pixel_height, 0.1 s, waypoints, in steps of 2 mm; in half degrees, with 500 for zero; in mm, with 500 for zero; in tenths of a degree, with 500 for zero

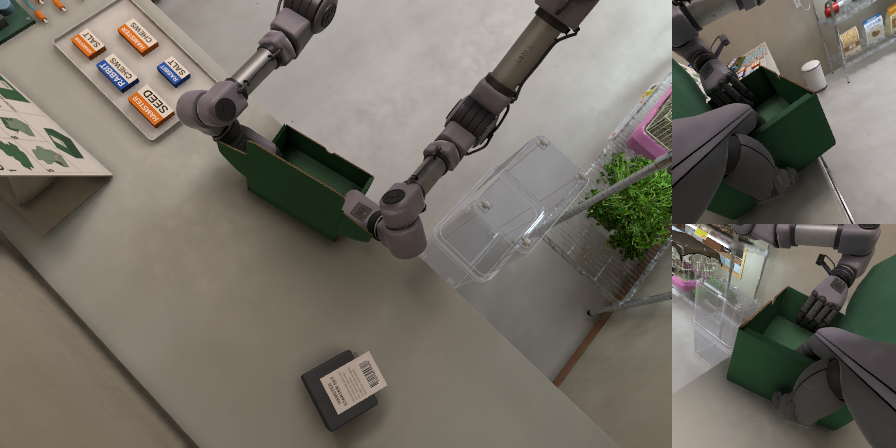R -16 1085 497, 21 97 13, 84 -11 -52, 4, tips 16 40 122, 21 59 125, 5 59 125, -12 61 121, -31 62 109. L 186 1092 379, 0 98 17, 78 11 -62, 3, tips 17 -39 123, 21 -58 125, 5 -56 125, -11 -54 121, -30 -59 109. Base. Camera 1961, 13 95 30, 99 -13 0

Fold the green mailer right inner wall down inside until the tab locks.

R253147437496520502497t502520491i499487495m500493497r500498499l499499500 L330210435499496501497t502476489i499513495m500506498r500504499l499500500 B500500500
